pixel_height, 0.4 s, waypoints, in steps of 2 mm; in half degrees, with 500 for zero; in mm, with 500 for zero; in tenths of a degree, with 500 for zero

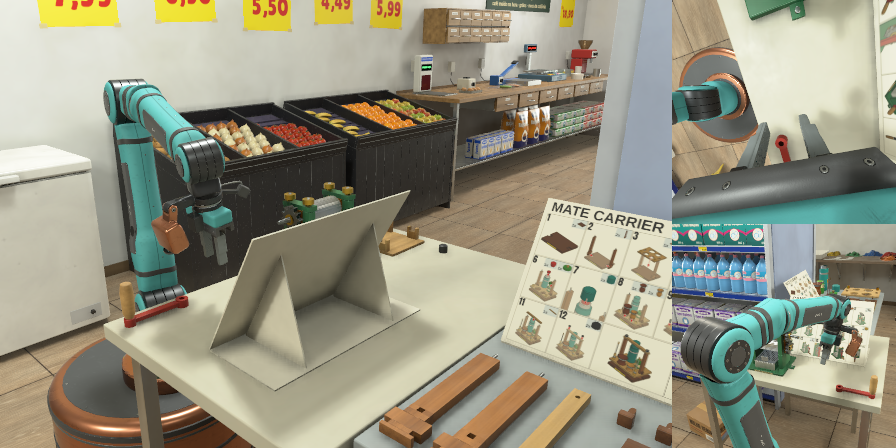R -268 469 1203, 4 99 16, 71 9 -70, 42. Base. Camera 1401, 0 31 95, 100 0 0

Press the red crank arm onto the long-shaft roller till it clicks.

R169281443441493543500 B500500500
